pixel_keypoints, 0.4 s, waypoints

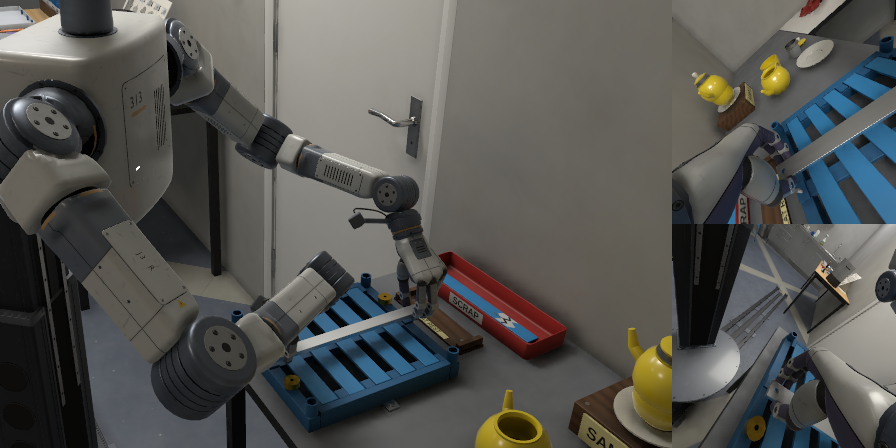R -94 219 1347, -4 89 46, -53 -41 74, 21, tips 15 28 124, 24 64 126, 7 64 125, -10 42 56, -22 41 51. L 147 161 1481, -5 89 46, -52 -42 74, 21, tips 16 -29 124, 24 -65 125, 6 -65 125, -10 -42 56, -22 -42 51. Base. Camera 1663, 5 -88 -47

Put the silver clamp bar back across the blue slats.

R439594516442685520435674511t502521493i499489496m499490496r500501500l500500500 L573539515563614511572623519t502481494i499510497m500510497r499499499l500500500 B500500500
